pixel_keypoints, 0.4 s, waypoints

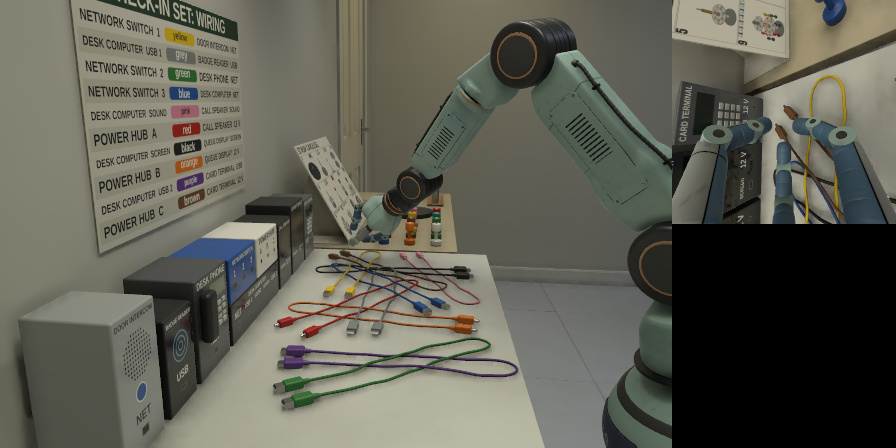R 55 27 1308, -47 46 75, 36 88 -31, 27, tips 0 -24 146, 18 10 147, -18 10 146. Base. Camera 381, -1 -98 -22

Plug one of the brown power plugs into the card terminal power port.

R546486507517510506523530508t500504501i500500500m500500501 B500500500
